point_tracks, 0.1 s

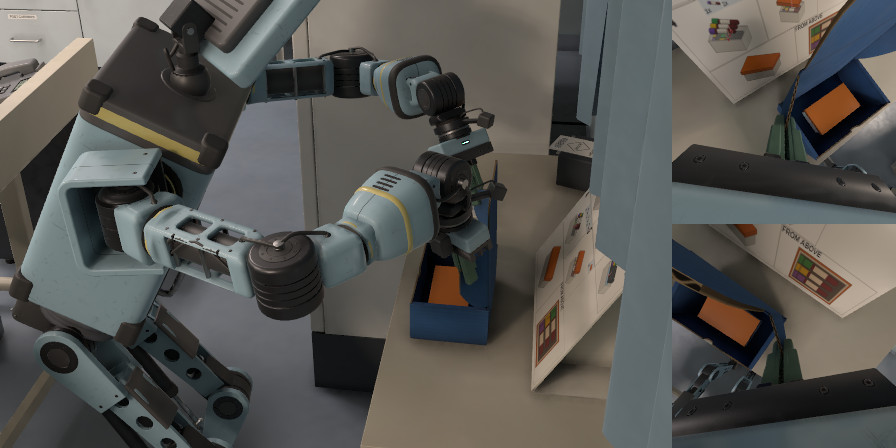R 219 84 1647, 27 75 60, 58 37 -72, 2. L 268 -49 1871, 35 94 4, -84 33 -44, 2. Base. Camera 1085, -4 -86 -51
0: (452.3, 219.1, 1.574)
1: (462.4, 270.6, 1.655)
2: (471.5, 276.2, 1.639)
10: (455.3, 137.2, 1.867)
11: (472.4, 199.0, 1.866)
12: (481.6, 195.3, 1.876)
base: (0.000, 0.000, 0.000)

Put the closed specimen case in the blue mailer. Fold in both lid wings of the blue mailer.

0: (442.0, 213.3, 1.594)
1: (458.6, 265.8, 1.669)
2: (464.5, 272.9, 1.649)
10: (439.8, 146.0, 1.848)
11: (465.8, 205.1, 1.855)
12: (472.9, 199.8, 1.870)
